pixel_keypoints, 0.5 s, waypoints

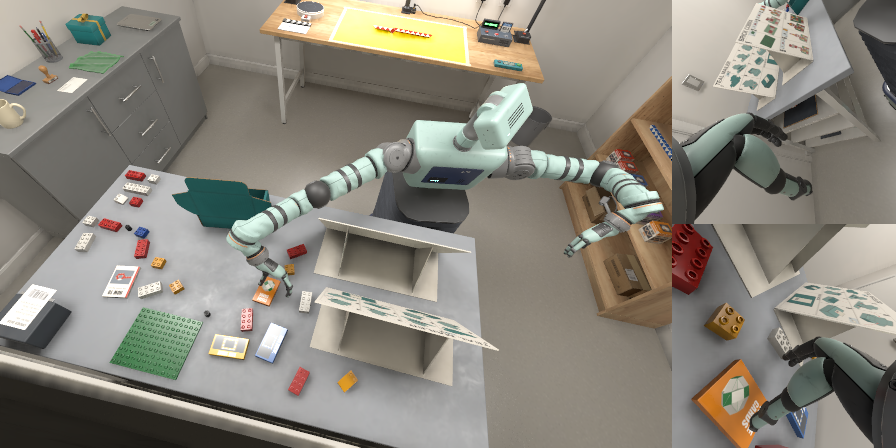R -189 196 933, -17 82 55, 96 27 -11, 80, tips 14 -7 104, 18 85 106, 3 85 105. L 772 81 971, -2 67 74, 92 -28 28, 60, tips 13 -3 105, 17 -76 105, 4 -76 105. Base. Camera 1741, 7 -57 -82

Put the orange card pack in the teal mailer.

R432544511415583506442596507t499500500i500500500m500500500 L762500499745531498730542501t500500500m500500500 B500500500
